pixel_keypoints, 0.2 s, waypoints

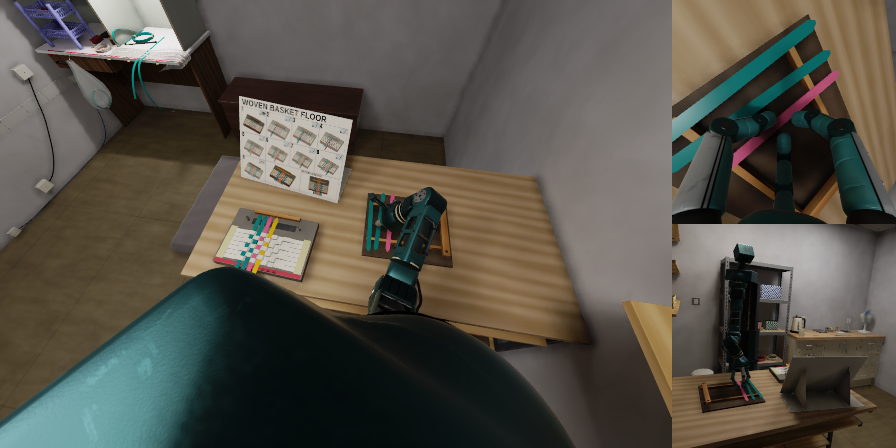R 193 -18 858, 10 4 99, 93 -35 -8, 23, tips 0 -19 152, 17 10 152, -17 10 152. Base. Head 44 58. Camera 766, 0 -53 -85

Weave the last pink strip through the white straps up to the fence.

R559486516546494514561486513t500500500i500500500m500500500 B500500500
